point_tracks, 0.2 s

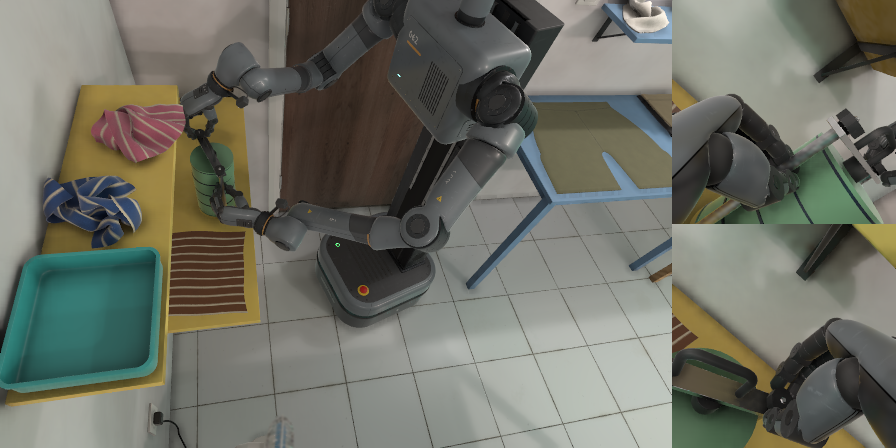R -356 -239 1071, -18 56 81, -95 12 -30, 17, tips 17 28 124, 25 62 125, 6 61 125, -13 42 57. L -300 -96 1086, -47 -77 43, 87 -32 37, 0, tips 17 -41 123, 24 -53 124, 6 -51 123, -13 -55 120. Base. Camera 1026, 14 -56 -82
0: (194.0, 93.6, 0.974)
1: (205.6, 130.9, 1.076)
2: (190.8, 131.6, 1.065)
3: (0.017, 0.028, 0.124)
4: (0.025, 0.062, 0.125)
5: (0.006, 0.061, 0.125)
6: (-0.013, 0.042, 0.057)
10: (237.9, 221.6, 1.034)
11: (224.9, 185.5, 1.090)
12: (217.6, 187.7, 1.082)
13: (0.017, -0.041, 0.123)
14: (0.024, -0.053, 0.124)
15: (0.006, -0.051, 0.123)
16: (-0.013, -0.055, 0.120)
base: (0.000, 0.000, 0.000)

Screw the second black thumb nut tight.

0: (194.2, 93.4, 0.973)
1: (202.9, 131.1, 1.073)
2: (193.9, 130.6, 1.068)
3: (0.018, 0.041, 0.120)
4: (0.024, 0.055, 0.122)
5: (0.006, 0.054, 0.122)
6: (-0.013, 0.041, 0.057)
10: (238.3, 221.7, 1.033)
11: (225.2, 185.6, 1.089)
12: (217.9, 187.8, 1.081)
13: (0.022, -0.064, 0.113)
14: (0.022, -0.034, 0.115)
15: (0.006, -0.053, 0.125)
16: (-0.013, -0.051, 0.118)
